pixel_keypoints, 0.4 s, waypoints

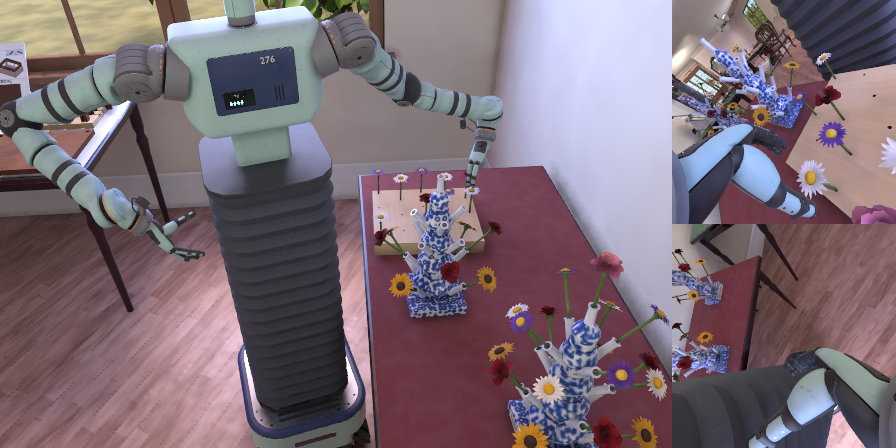R -338 25 1296, 81 -20 55, 18 98 8, 81, tips 13 -10 103, 18 89 104, 3 90 105. L 422 -143 1641, 6 80 60, 38 -57 73, 69, tips 13 1 105, 20 -80 106, 6 -80 106. Base. Camera 1781, -6 -80 -60

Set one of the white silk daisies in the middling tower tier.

R311530500356483500364544500t500500500 L638393513637434510632453516t500494500i500505500m500507500 B500500500
